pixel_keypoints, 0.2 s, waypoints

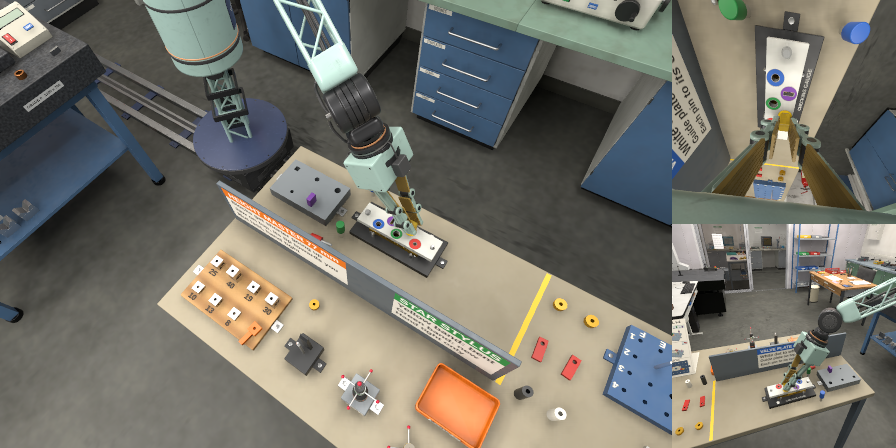R 179 -5 954, 44 65 62, 56 -74 37, 19. Base. Camera 930, -6 -49 -87

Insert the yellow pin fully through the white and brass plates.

R556443503570503504576489501 B500500500
